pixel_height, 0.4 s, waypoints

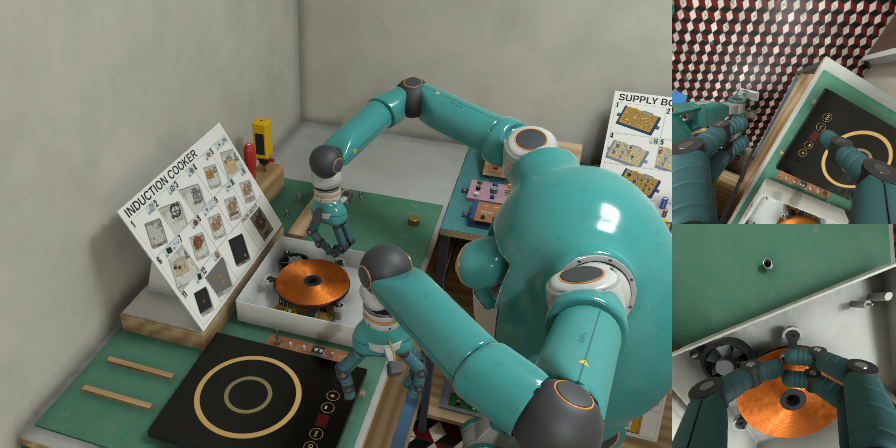R -9 891 1225, 4 100 -3, 80 -5 -59, 0, tips 0 -9 129, 12 9 131, -12 5 129. L 74 778 708, 1 100 0, -99 1 -12, 78, tips 0 48 146, 12 -47 147, -12 -47 147. Base. Camera 976, 0 55 83, 100 -1 0

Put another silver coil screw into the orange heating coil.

R332259074499503500500t500502499i500496498m500500500 L380388198500500500501t500500500i500500500m500499500
